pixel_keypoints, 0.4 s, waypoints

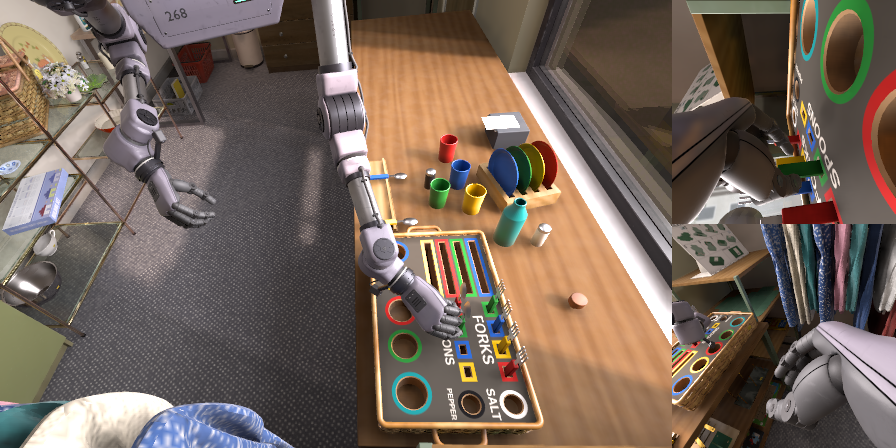R -302 -38 824, 77 29 57, 8 84 -53, 26, tips 15 26 125, 22 67 125, 5 67 125, -13 68 122, -33 68 109. L 261 215 758, 88 31 36, -9 -64 76, 13, tips 15 -27 125, 22 -66 126, 5 -44 74, -11 -40 66, -27 -38 59. Base. Camera 851, -9 -64 -77

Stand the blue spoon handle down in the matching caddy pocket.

R319449500374465498372485502t500500500i500500500m500500500r500500500l500500500 L564611482606621486611644478t500501500i500499500m500500500r500500500l500499499 B500500500
